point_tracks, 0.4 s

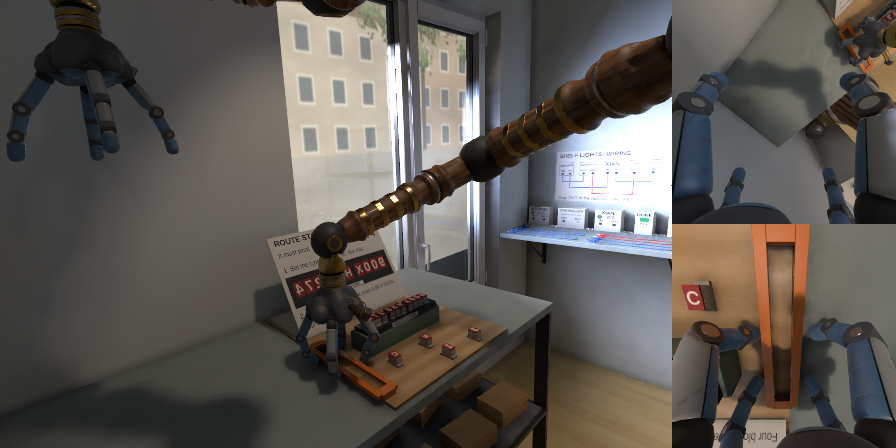R 6 313 819, 8 98 18, -99 5 14, 97, tips 0 -57 179, 60 0 179, 0 59 179, -60 0 179. L -397 -129 593, 8 98 18, 78 -17 60, 195, tips 0 110 179, 110 0 179, 0 -110 179, -110 0 179. Base. Camera 483, -8 -98 -18
0: (333.7, 308.4, 0.797)
1: (362.5, 356.5, 0.810)
2: (313.2, 356.4, 0.827)
3: (0.000, -0.057, 0.179)
4: (0.060, 0.000, 0.179)
5: (0.000, 0.059, 0.179)
6: (-0.060, 0.000, 0.179)
10: (87.3, 72.2, 0.572)
11: (169.2, 144.7, 0.658)
12: (17.4, 149.7, 0.528)
13: (0.000, 0.110, 0.179)
14: (0.110, 0.000, 0.179)
15: (0.000, -0.110, 0.179)
16: (-0.110, 0.000, 0.179)
base: (0.000, 0.000, 0.000)

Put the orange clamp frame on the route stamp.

0: (333.3, 308.7, 0.796)
1: (357.1, 356.8, 0.811)
2: (317.5, 356.7, 0.824)
3: (0.000, -0.047, 0.177)
4: (0.045, 0.000, 0.176)
5: (0.000, 0.043, 0.176)
6: (-0.045, 0.000, 0.176)
10: (87.2, 72.2, 0.572)
11: (169.1, 144.7, 0.658)
12: (17.3, 149.7, 0.528)
